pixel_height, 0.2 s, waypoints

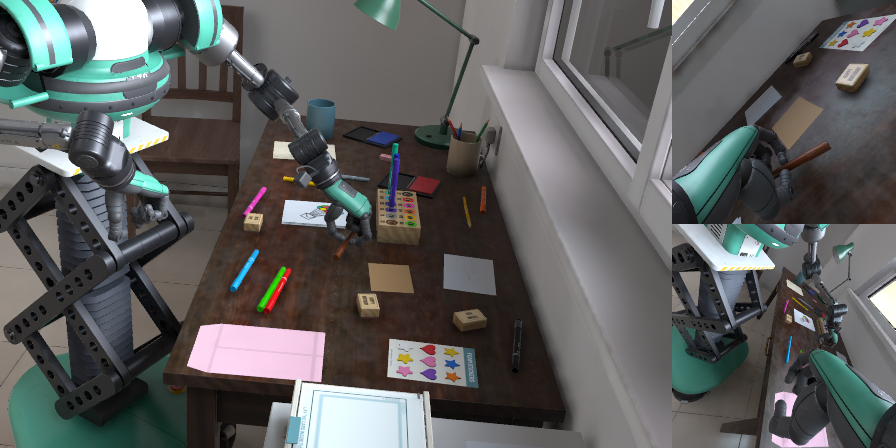R -279 581 1081, 0 100 -1, 36 1 93, 14, tips 18 26 107, 17 67 108, 7 43 74, -10 40 66, -22 39 59. L 83 745 1411, -1 100 3, -97 -1 24, 1, tips 18 -34 106, 21 -55 108, 6 -45 62, -10 -42 56, -22 -42 51. Base. Camera 780, 3 44 90, 100 -8 0

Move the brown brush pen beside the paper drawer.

Rt500500500i500499500m500500499r500500500l501500500 L343251016497499499499t502491495i500509495m500501501r500500500l501501501 B500500500
